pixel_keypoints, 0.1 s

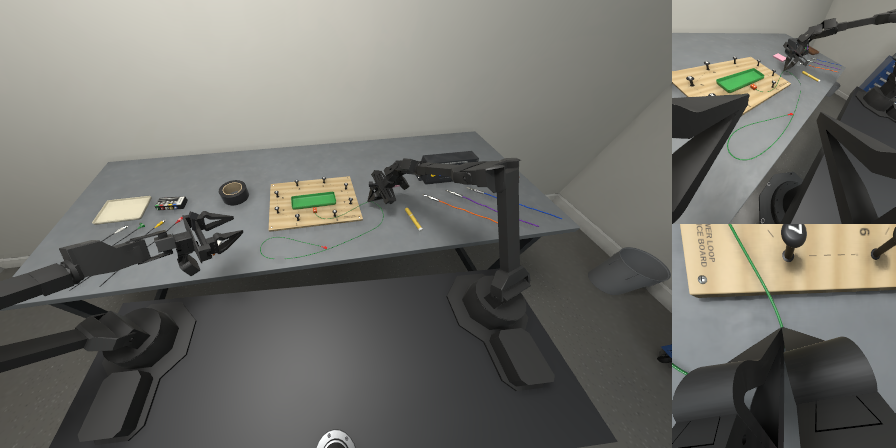R 146 -102 953, -43 51 75, -30 -86 41, 0. L -277 7 608, 76 -25 60, 62 56 -55, 66. Camera 1502, 0 -64 -77

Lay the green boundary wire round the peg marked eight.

R549435502533464504532460500 L346522500
